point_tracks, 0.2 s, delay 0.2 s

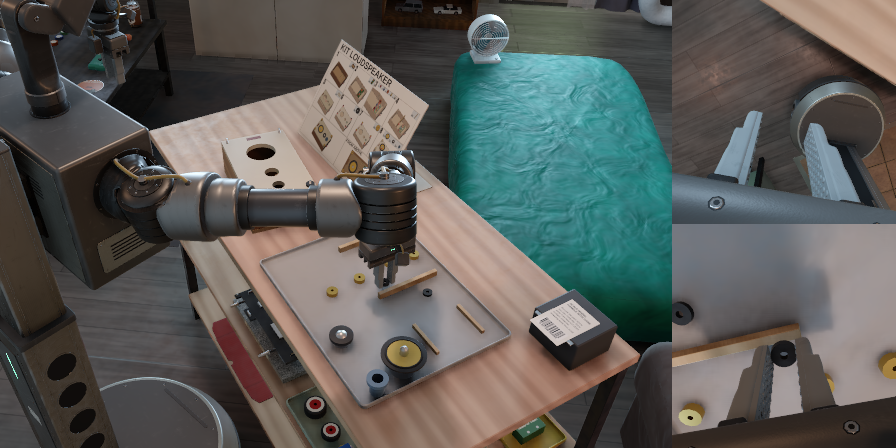R 105 119 1487, -1 77 64, -88 31 -37, 20. L -561 -377 1761, -1 77 64, 72 45 -53, 36. Base. Camera 1892, 1 -77 -64
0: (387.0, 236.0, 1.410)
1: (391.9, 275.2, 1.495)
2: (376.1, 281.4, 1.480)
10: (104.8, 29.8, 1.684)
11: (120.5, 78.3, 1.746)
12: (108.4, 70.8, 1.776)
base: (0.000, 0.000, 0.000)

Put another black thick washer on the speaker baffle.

0: (354.8, 197.8, 1.460)
1: (359.8, 238.4, 1.543)
2: (347.1, 243.0, 1.530)
10: (104.8, 29.9, 1.685)
11: (120.5, 78.3, 1.747)
12: (108.4, 70.9, 1.777)
